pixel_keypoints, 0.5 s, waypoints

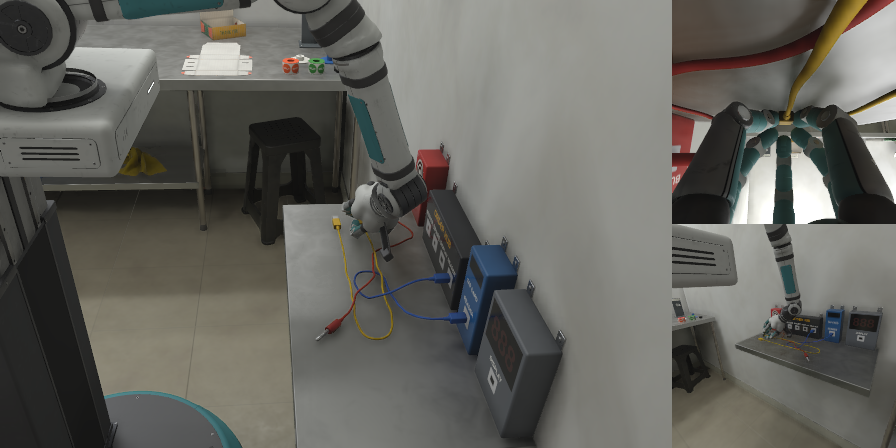R 58 -19 1272, -23 14 96, -68 -73 -5, 19, tips 0 -21 146, 22 -3 147, 10 13 147, -9 12 147, -14 -4 147. Camera 1511, 4 -83 -55

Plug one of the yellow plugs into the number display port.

R541473502528492501522482502t500515492i477503488m490487487r510486487l516505487
